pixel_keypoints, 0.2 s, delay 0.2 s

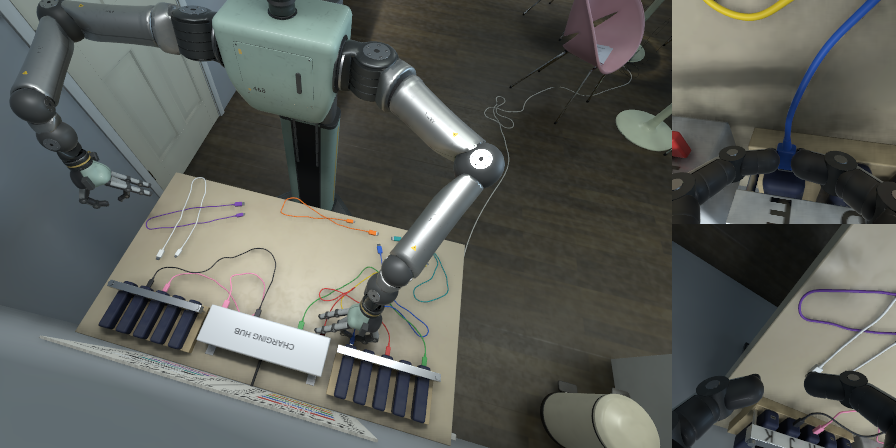R -671 -64 933, 6 65 76, 90 -36 24, 26, tips 0 -23 129, 23 101 130, 0 21 130, -23 103 129. L 47 326 878, -27 74 62, 94 35 0, 7, tips 0 14 130, 23 -103 128, 0 -11 131, -23 -102 130. Base. Camera 966, 5 -46 -89

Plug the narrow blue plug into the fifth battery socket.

R253423500274471501286464499t500500500i500502499m500500500r500500500 L528640492517677492511673492t500489494i500500500m500516491r500494495 B500500500
